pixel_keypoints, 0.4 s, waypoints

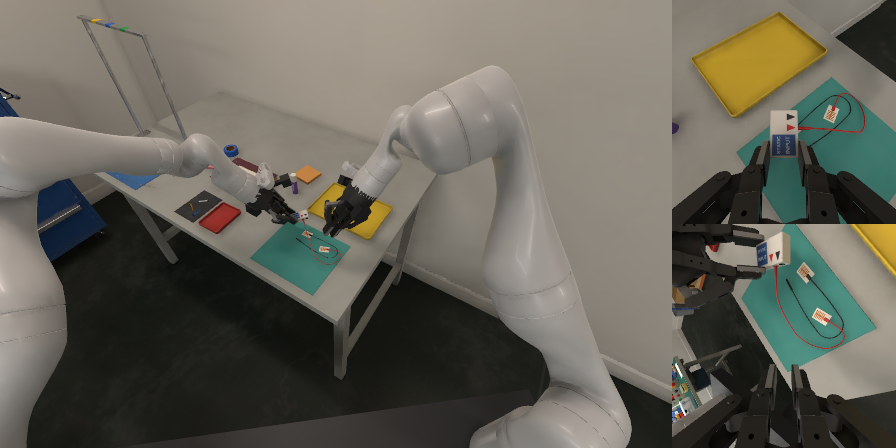R -8 11 804, -54 67 51, 79 20 57, 16. L -137 -27 908, 58 40 71, 30 70 -65, 29. Camera 742, 0 -67 -74

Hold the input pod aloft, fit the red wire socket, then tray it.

R535468396506523420519524418 L448446520475478537472471516
